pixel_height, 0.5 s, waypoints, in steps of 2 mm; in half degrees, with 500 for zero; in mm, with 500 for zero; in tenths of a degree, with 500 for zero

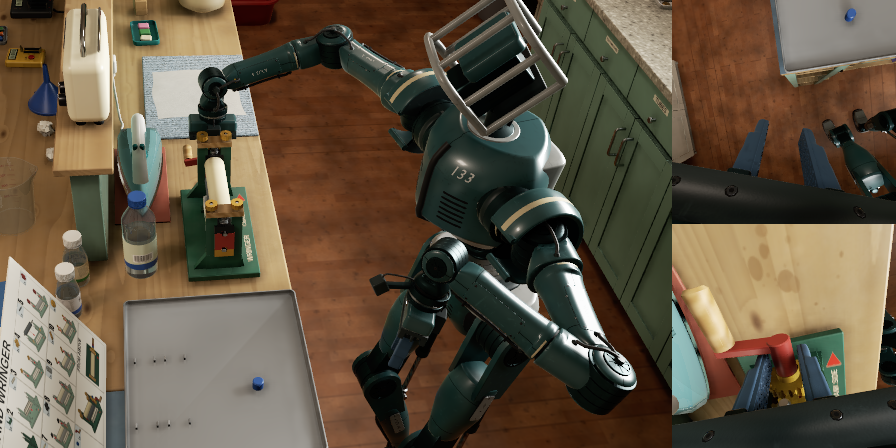R -183 1342 1759, 1 99 -15, 98 2 18, 29. L 210 1159 1019, -24 96 -12, 17 16 97, 34. Base. Camera 2286, 6 65 76, 100 -9 0

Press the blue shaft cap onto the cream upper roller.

R211157476500500500502 L396352563 B500500500
